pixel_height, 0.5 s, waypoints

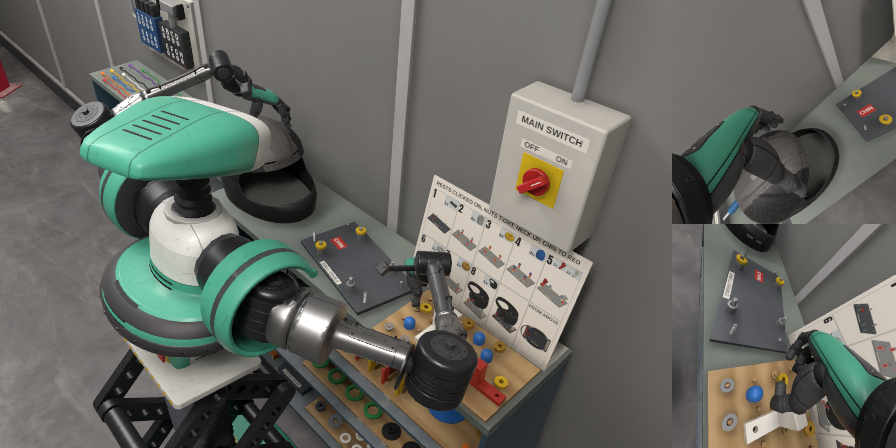R 179 1010 1001, 1 100 0, -5 0 100, 22, tips 16 21 106, 17 72 107, 6 44 74, -10 40 66, -21 39 60. L -185 784 1400, -1 100 0, -86 -1 -51, 96, tips 15 12 123, 21 -106 124, 4 -106 125, -13 -107 122, -28 -104 102. Base. Camera 1095, 0 62 78, 100 0 0

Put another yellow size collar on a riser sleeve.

R480341083499473500501t500500500i500500500m500500500r500500500l500500500 L267128311 B500500500
